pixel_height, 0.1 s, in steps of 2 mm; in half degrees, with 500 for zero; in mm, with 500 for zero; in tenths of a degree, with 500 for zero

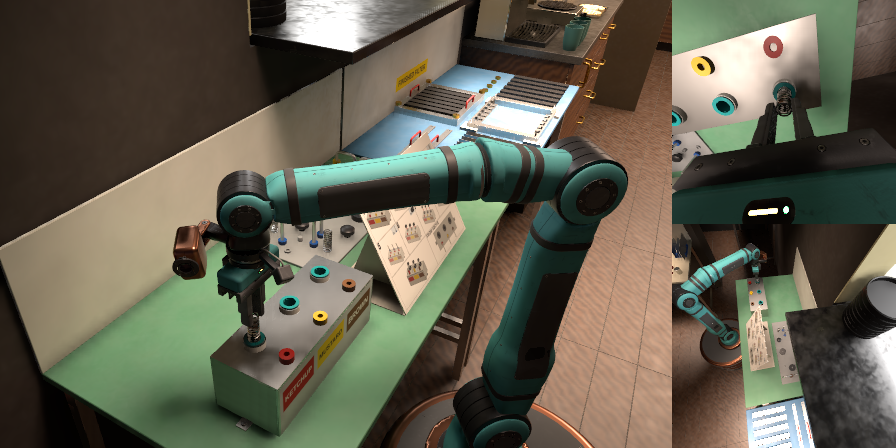R -127 668 735, 0 100 0, -49 0 -87, 22. Base. Camera 1666, 2 54 84, 100 -3 0

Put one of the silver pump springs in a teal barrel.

R252316495500500500479 B500500500
